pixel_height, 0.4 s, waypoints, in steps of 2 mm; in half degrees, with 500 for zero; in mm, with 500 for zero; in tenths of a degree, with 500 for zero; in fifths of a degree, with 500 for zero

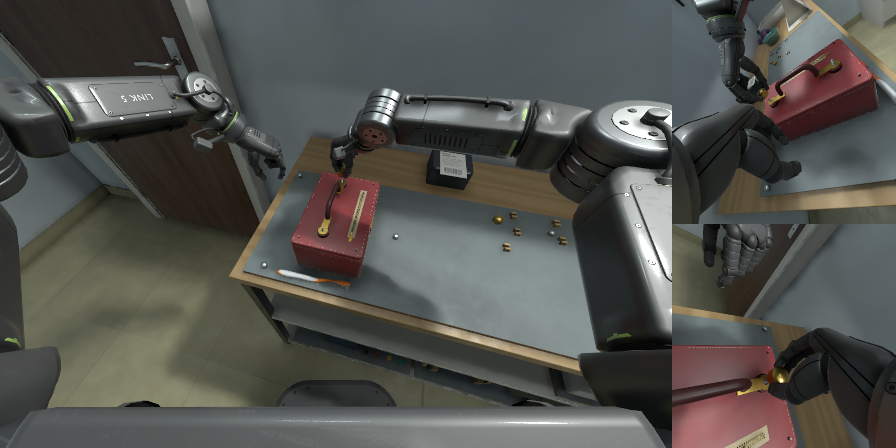R 16 385 464, 0 100 1, -50 -1 87, 17, tips 13 24 105, 20 53 105, 6 54 105, -8 36 47, -18 35 43. L -153 384 444, 0 100 0, -100 0 -9, 15, tips 13 -20 104, 13 -59 105, 6 -36 62, -8 -34 55, -18 -33 50. Base. Head 0 52. Camera 1308, 0 79 61, 100 0 0

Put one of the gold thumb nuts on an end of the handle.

R341175452499500498485t501516495i500495499m499489495r500500500l500500500 L271175462500500500501t500500500i500499500m500500500r500500499l500500500 B500500500
